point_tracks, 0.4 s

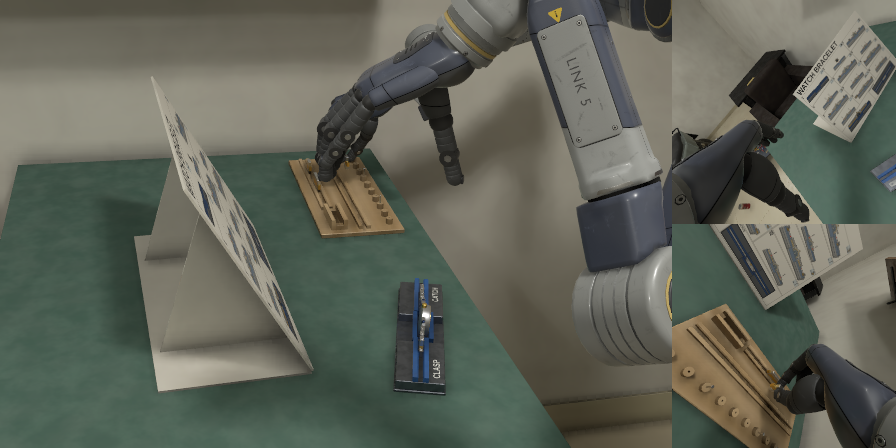R 18 -119 1604, -15 67 72, -95 10 -28, 0, tips 15 39 125, 16 55 126, 6 44 66, -10 42 59, -22 41 54. L 54 -54 877, -4 90 44, 99 10 -13, 96, tips 15 12 123, 21 -106 124, 4 -106 125, -13 -107 122, -28 -104 102. Base. Camera 676, 3 -90 -44
0: (356.8, 101.5, 1.517)
1: (351.0, 154.0, 1.607)
2: (340.1, 154.9, 1.601)
3: (0.015, 0.039, 0.125)
4: (0.016, 0.055, 0.126)
5: (0.006, 0.044, 0.066)
6: (-0.010, 0.042, 0.059)
7: (-0.022, 0.041, 0.054)
10: (400.1, 42.4, 0.824)
11: (452.7, 172.2, 0.869)
12: (331.7, 160.6, 0.884)
13: (0.015, 0.012, 0.123)
14: (0.021, -0.106, 0.124)
15: (0.004, -0.106, 0.125)
16: (-0.013, -0.107, 0.122)
17: (-0.028, -0.104, 0.102)
base: (0.000, 0.000, 0.000)

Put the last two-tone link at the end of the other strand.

0: (378.3, 110.6, 1.444)
1: (359.5, 166.0, 1.528)
2: (350.8, 168.9, 1.515)
3: (0.015, 0.045, 0.123)
4: (0.017, 0.049, 0.124)
5: (0.006, 0.044, 0.067)
6: (-0.010, 0.041, 0.060)
7: (-0.021, 0.040, 0.054)
10: (400.1, 42.3, 0.824)
11: (452.7, 172.1, 0.869)
12: (331.6, 160.4, 0.884)
